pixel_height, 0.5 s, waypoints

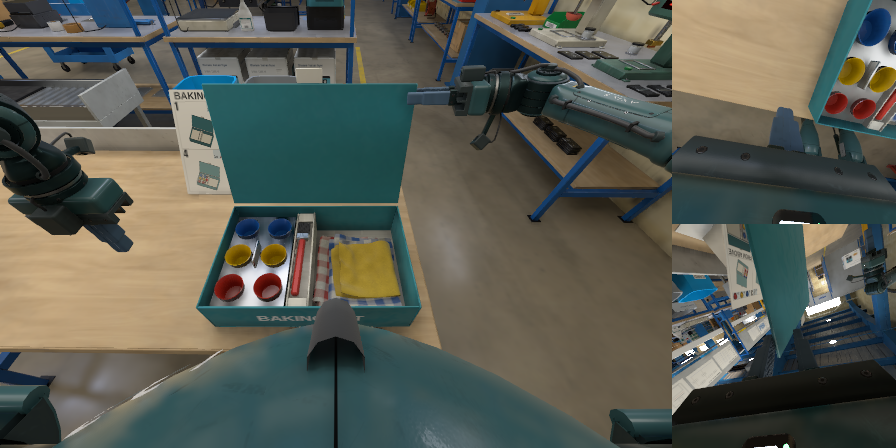R 152 203 508, -96 13 26, -28 -18 -94, 27. L -358 335 251, 1 100 0, 100 -1 1, 0. Base. Head 0 49. Camera 547, 0 75 66, 100 0 0

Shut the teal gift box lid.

R418101349516494501497 L120242213499499500500 B500500500 E501500
